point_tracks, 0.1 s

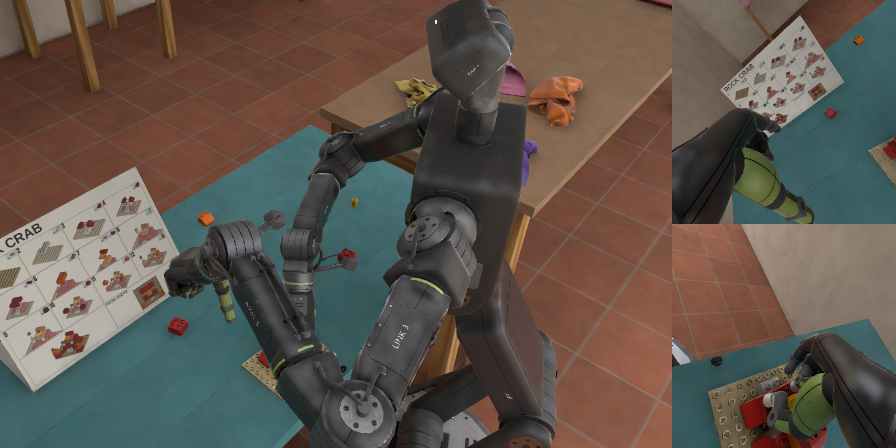R -66 259 1383, -4 75 66, -1 66 -75, 12, tips 17 28 106, 18 67 108, 7 43 74, -10 40 66, -21 39 59. L -217 124 1115, -3 76 65, 76 44 -47, 72, tips 15 12 123, 15 -105 124, 6 -44 74, -10 -40 66, -22 -40 59. Base. Camera 1164, 4 -76 -65
0: (303.5, 309.7, 1.304)
1: (303.3, 342.0, 1.395)
2: (302.5, 354.6, 1.371)
3: (0.017, 0.028, 0.106)
4: (0.018, 0.067, 0.108)
5: (0.007, 0.043, 0.074)
6: (-0.010, 0.040, 0.066)
7: (-0.021, 0.039, 0.059)
10: (197.0, 244.6, 1.036)
11: (223.2, 311.4, 1.093)
12: (186.4, 284.1, 1.136)
13: (0.015, 0.012, 0.123)
14: (0.015, -0.105, 0.124)
15: (0.006, -0.044, 0.074)
16: (-0.010, -0.040, 0.066)
17: (-0.022, -0.040, 0.059)
base: (0.000, 0.000, 0.000)

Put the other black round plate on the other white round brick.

0: (303.7, 309.8, 1.305)
1: (303.5, 341.8, 1.397)
2: (302.8, 355.3, 1.371)
3: (0.017, 0.025, 0.110)
4: (0.017, 0.066, 0.108)
6: (-0.010, 0.041, 0.065)
10: (196.6, 244.7, 1.036)
11: (222.8, 311.5, 1.093)
12: (186.1, 284.3, 1.136)
15: (0.006, -0.044, 0.075)
17: (-0.021, -0.040, 0.059)
